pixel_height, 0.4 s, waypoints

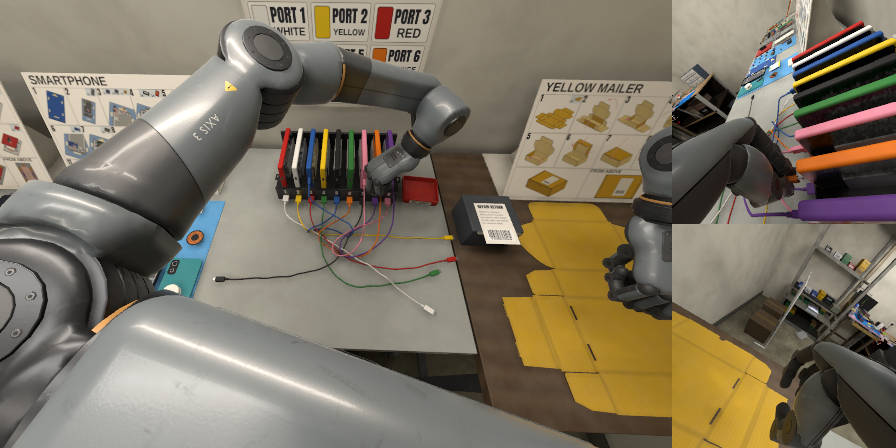R 462 402 130, 9 100 0, -12 1 -99, 8, tips 18 29 108, 25 64 109, 6 44 75, -13 40 67. L 107 485 417, 4 100 8, 93 -6 37, 0, tips 12 -35 124, 24 -48 124, 6 -49 124, -14 -43 56. Base. Head 18 58. Camera 577, 0 84 54, 100 0 0

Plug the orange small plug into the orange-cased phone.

R617288174t500500500i500500500m500500500r500500498 L377184092500500500501t507471489i499514493m500512493r500500500 B500500500 E500500
